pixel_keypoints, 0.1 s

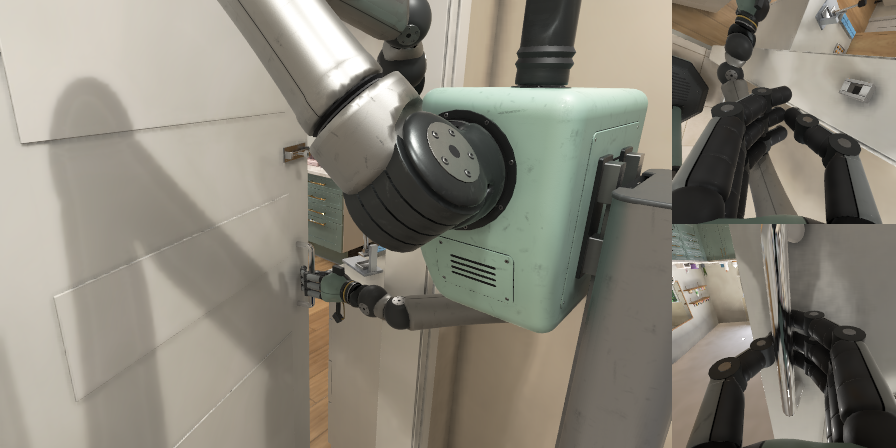R -74 143 1208, -70 -18 69, -71 22 -67, 0, tips 0 -8 145, 23 9 146, 0 9 146, -23 9 146. L 121 -105 861, 9 60 79, 33 -77 55, 0, tips 0 9 145, 23 -2 146, 0 -6 147, -23 -2 146. Camera 1528, 1 -95 -32

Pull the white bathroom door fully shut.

R504595499474575496472577501t500499499i500495500m500495500r500495500 L562348500t500497499i500501500m500503499r500500500
